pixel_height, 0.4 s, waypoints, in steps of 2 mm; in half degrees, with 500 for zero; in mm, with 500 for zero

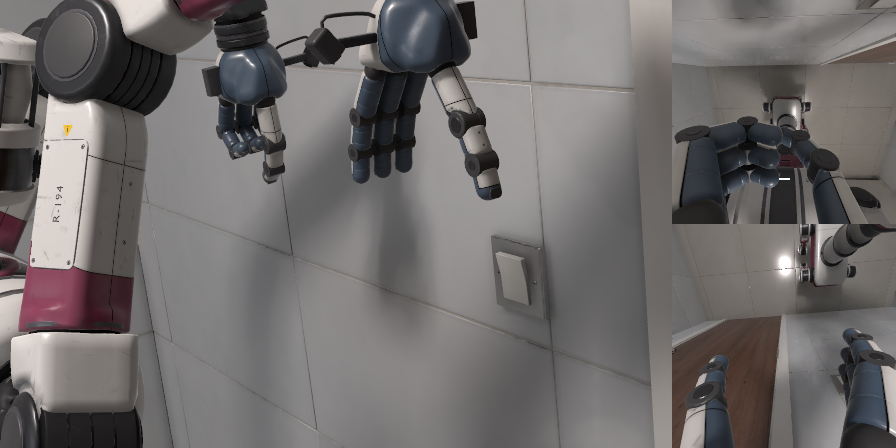R 55 199 917, 0 100 0, -52 0 85, 126, tips 0 -75 145, 23 74 147, 0 74 147, -23 74 147. L -110 253 1276, 5 100 7, 44 4 -90, 0, tips 0 0 145, 23 -11 108, 0 -12 108, -23 -11 108. Camera 1694, -3 25 97, 99 12 0

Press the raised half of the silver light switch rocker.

R429168748 L328210697534542480500t500501499i500500501m500500500r500500501
